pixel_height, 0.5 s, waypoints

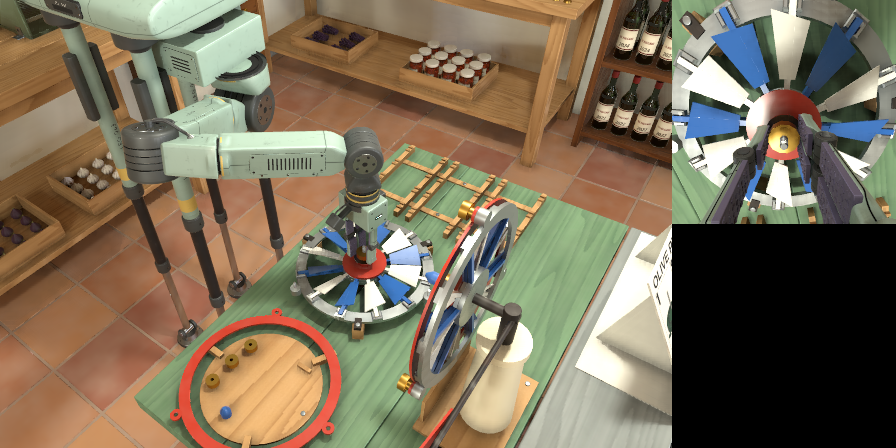R 17 825 785, 0 100 0, -67 0 74, 30. Base. Camera 907, -3 69 72, 100 5 0

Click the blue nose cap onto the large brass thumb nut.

R363249082500501500515 B500500500
